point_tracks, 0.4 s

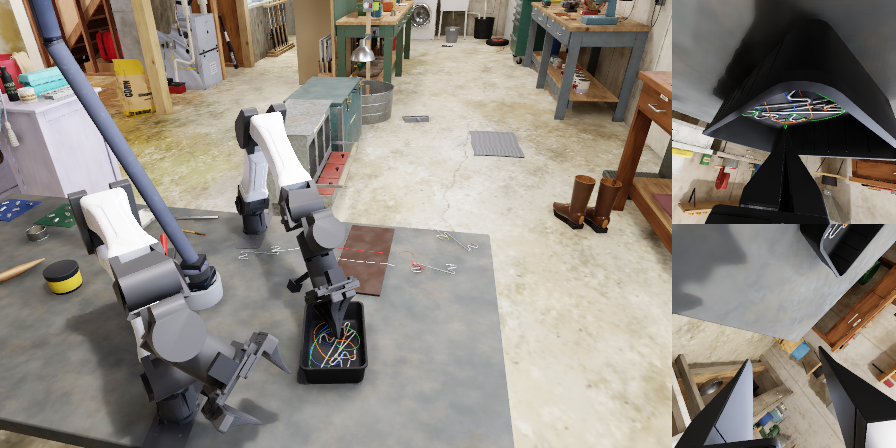R -96 246 664, 78 57 25, 48 -80 35, 75. L -1 207 871, 33 93 -14, 86 -24 44, 0. Camera 1459, -3 -87 -50
0: (197.5, 351.3, 0.633)
1: (250.7, 424.6, 0.647)
2: (285.4, 363.0, 0.680)
10: (314.1, 272.0, 0.888)
11: (339.1, 330.2, 0.875)
12: (330.0, 333.9, 0.866)

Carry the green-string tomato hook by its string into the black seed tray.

0: (197.5, 351.3, 0.633)
1: (250.7, 424.5, 0.647)
2: (285.5, 363.0, 0.680)
10: (314.2, 273.0, 0.889)
11: (344.4, 329.0, 0.882)
12: (324.4, 337.0, 0.862)
